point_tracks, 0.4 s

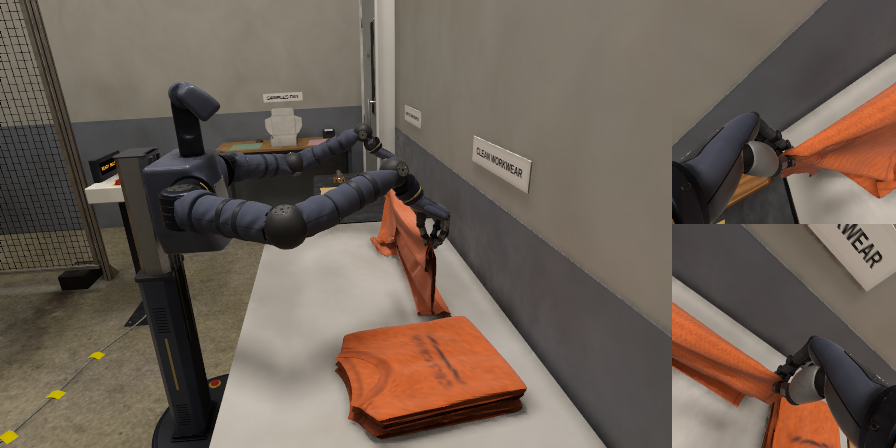R 254 43 1112, 5 93 36, 100 -7 4, 1, tips 16 34 125, 22 49 125, 7 51 126, -13 47 122, -28 49 110. L 220 -176 1686, 5 93 36, -100 7 -4, 0, tips 16 -37 126, 23 -52 126, 3 -51 125, -13 -47 122, -28 -49 109. Base. Camera 1499, -5 -93 -36
0: (432.3, 196.2, 1.069)
1: (426.9, 239.7, 1.111)
2: (434.6, 239.1, 1.112)
3: (0.016, 0.034, 0.125)
4: (0.022, 0.049, 0.125)
5: (0.007, 0.051, 0.126)
6: (-0.013, 0.047, 0.122)
7: (-0.028, 0.049, 0.110)
10: (389.7, 149.7, 1.643)
11: (387.3, 179.5, 1.685)
12: (392.2, 179.2, 1.686)
13: (0.016, -0.037, 0.126)
14: (0.023, -0.052, 0.126)
15: (0.003, -0.051, 0.125)
16: (-0.013, -0.047, 0.122)
17: (-0.028, -0.049, 0.109)
base: (0.000, 0.000, 0.000)

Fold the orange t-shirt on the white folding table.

0: (438.7, 188.7, 1.062)
1: (433.3, 232.7, 1.105)
2: (440.8, 232.2, 1.106)
3: (0.019, 0.068, 0.110)
4: (0.019, 0.032, 0.117)
5: (0.005, 0.040, 0.121)
6: (-0.013, 0.048, 0.122)
7: (-0.028, 0.050, 0.110)
10: (393.7, 144.7, 1.637)
11: (391.2, 174.8, 1.680)
12: (396.1, 174.5, 1.680)
13: (0.019, -0.073, 0.109)
14: (0.019, -0.032, 0.117)
15: (0.004, -0.042, 0.121)
